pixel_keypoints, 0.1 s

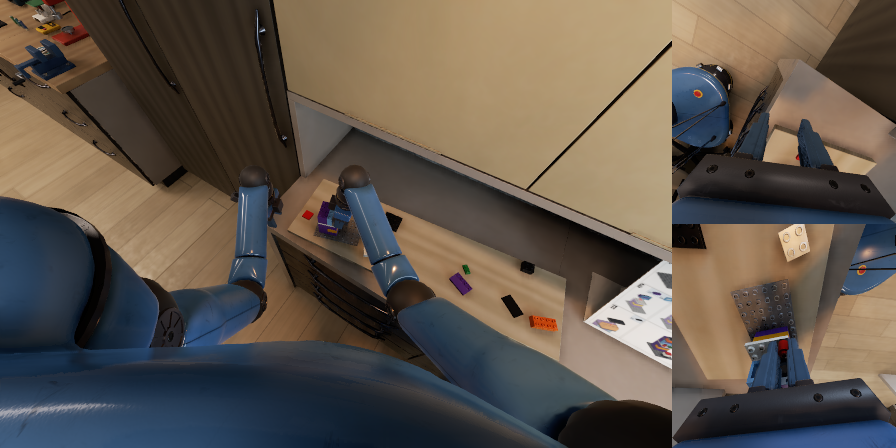R 11 -6 859, -16 47 87, -28 82 -49, 14. L -210 -21 911, 4 45 89, 23 -87 43, 41. Base. Camera 1596, 0 -51 -86

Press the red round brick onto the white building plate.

R508467500503492496501500504 L429462500 B500500500
